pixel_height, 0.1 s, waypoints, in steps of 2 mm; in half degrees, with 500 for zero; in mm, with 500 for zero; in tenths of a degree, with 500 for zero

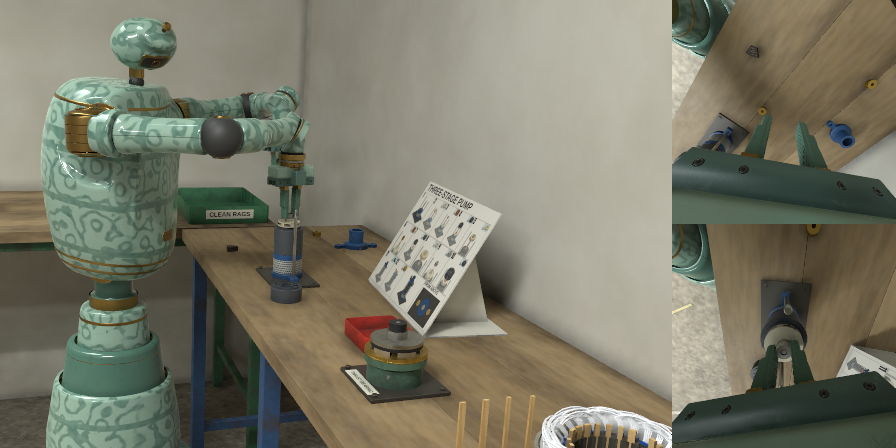R -97 390 1970, 0 100 0, 80 0 60, 19. L -140 339 2253, 0 100 0, 68 0 74, 34. Base. Camera 1412, 1 20 98, 100 -5 0

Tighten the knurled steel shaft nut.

R289212511500579500481 L280175536499500499500 B500500500
